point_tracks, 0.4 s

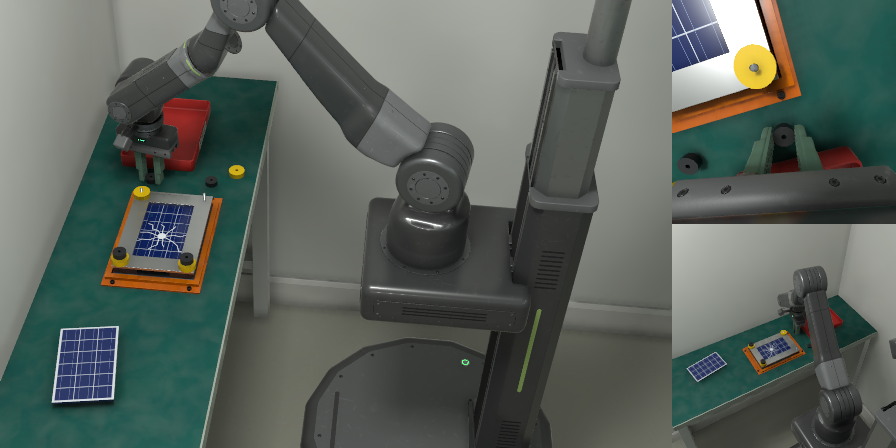R -370 -98 2094, -4 74 67, -96 -22 18, 24. Base. Camera 1376, 4 -74 -68
0: (145.4, 126.4, 2.013)
1: (160.4, 176.6, 2.090)
2: (140.2, 172.0, 2.098)
base: (0.000, 0.000, 0.000)

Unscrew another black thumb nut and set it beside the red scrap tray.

0: (145.6, 126.5, 2.013)
1: (163.8, 177.4, 2.089)
2: (137.1, 171.4, 2.099)
